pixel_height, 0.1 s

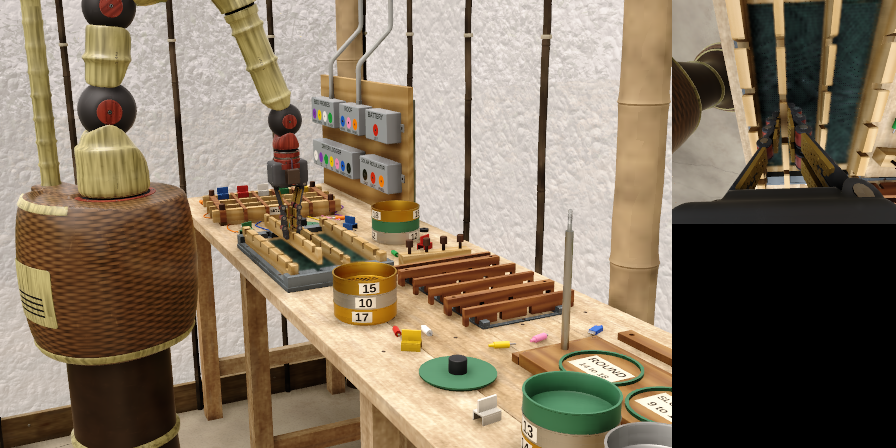R -129 518 1977, 0 100 0, 92 0 38, 9. Base. Camera 605, -1 25 97, 100 3 0

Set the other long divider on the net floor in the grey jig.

R290230087500500500491 B500500500
